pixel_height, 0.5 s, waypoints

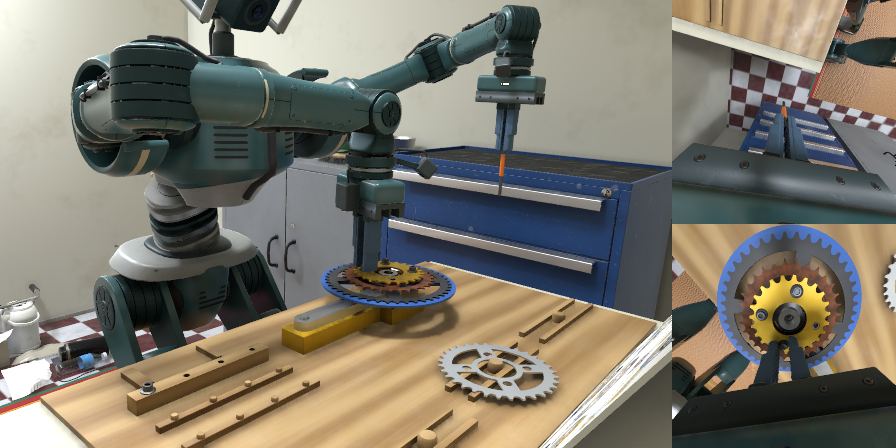R 51 238 782, 0 100 0, 47 0 -88, 15. L 312 88 1052, 0 100 0, -76 0 65, 4. Base. Camera 321, 1 23 97, 100 -4 0

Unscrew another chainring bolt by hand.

R364259083500638499500 L504143233500500500496 B500500500
